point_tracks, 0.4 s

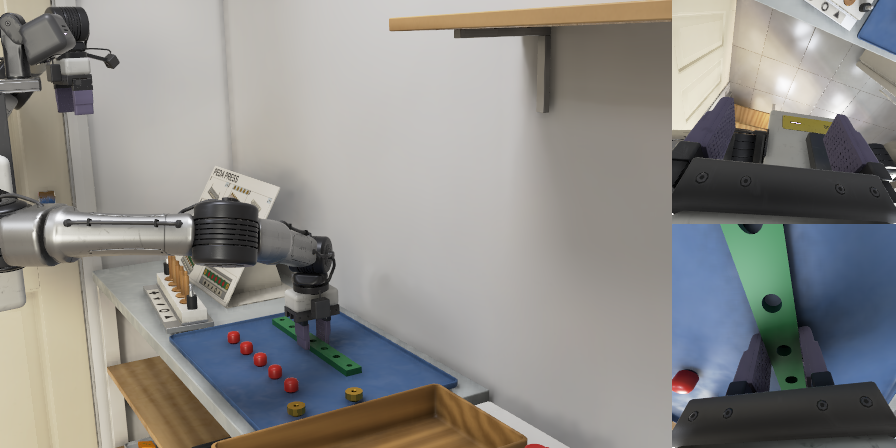R -45 227 1599, 3 97 23, 88 -13 46, 32. L -557 -248 1734, 3 97 22, 60 16 -78, 94. Base. Camera 596, -3 -97 -22
0: (309.9, 279.7, 1.571)
1: (300.3, 340.7, 1.587)
2: (323.7, 335.5, 1.610)
10: (68.1, 49.3, 1.707)
11: (83.6, 108.0, 1.690)
12: (64.9, 105.5, 1.779)
base: (0.000, 0.000, 0.000)

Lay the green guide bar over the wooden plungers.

0: (304.3, 265.7, 1.574)
1: (302.0, 325.2, 1.597)
2: (311.2, 323.3, 1.606)
